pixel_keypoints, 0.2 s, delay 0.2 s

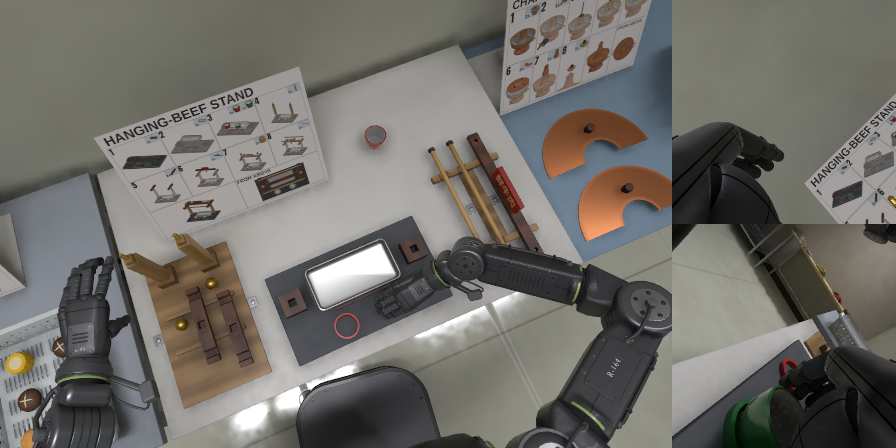R 137 170 994, -29 24 93, -76 54 -38, 76, tips 10 -5 105, 21 84 106, 3 84 105, -10 84 102, -23 83 89. L -330 102 676, -10 -34 94, 13 93 35, 81, tips 13 10 103, 18 -89 104, 3 -89 105, -11 -90 102, -24 -88 86. Base. Camera 1047, 0 -28 -96

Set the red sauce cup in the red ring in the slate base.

R590603475578594477549631479t503501500i497498500m500499500r500500500l500500500 L246668500290642500270555500 B500500500
